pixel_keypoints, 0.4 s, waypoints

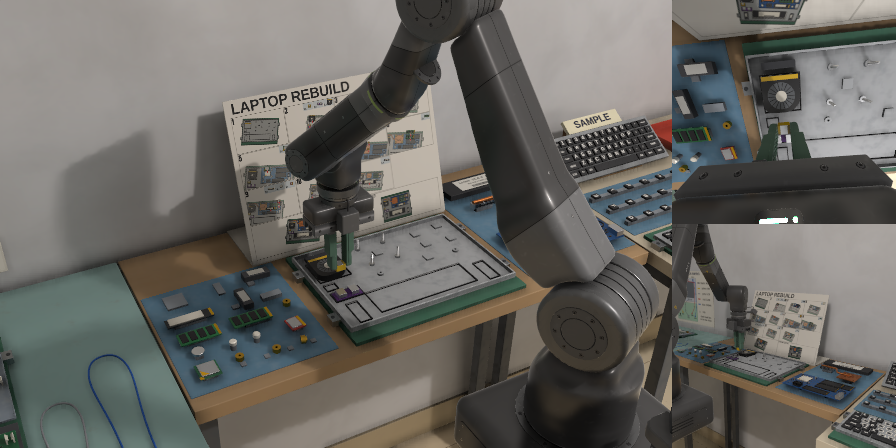R 6 61 1379, 2 86 52, 89 -25 38, 17. Base. Camera 835, -1 -85 -52

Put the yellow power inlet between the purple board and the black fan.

R491484499487576501498572497 B500500500
